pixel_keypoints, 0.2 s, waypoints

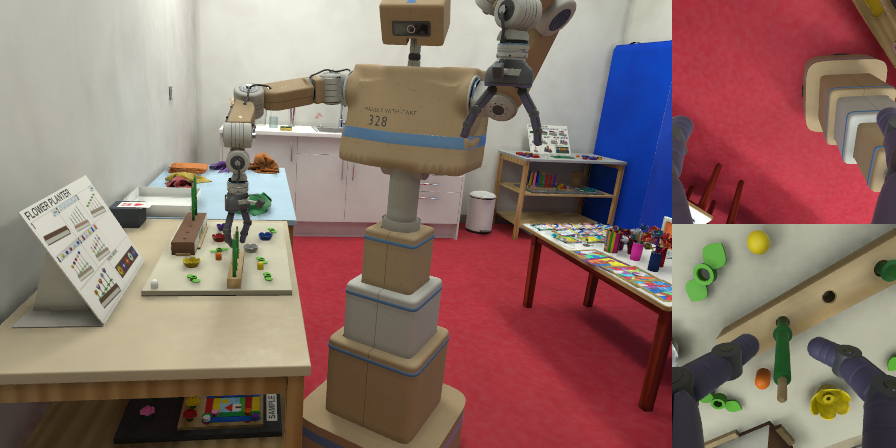R -289 49 1477, -6 96 27, -42 22 -88, 34, tips 0 -26 146, 0 25 146. L 339 -183 1040, -5 96 27, -85 -19 49, 126, tips 0 75 146, 0 -74 147. Base. Camera 562, 5 -96 -27

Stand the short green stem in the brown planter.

R401465500405521498397527503t500504500i500496500 L671276500 B500500500
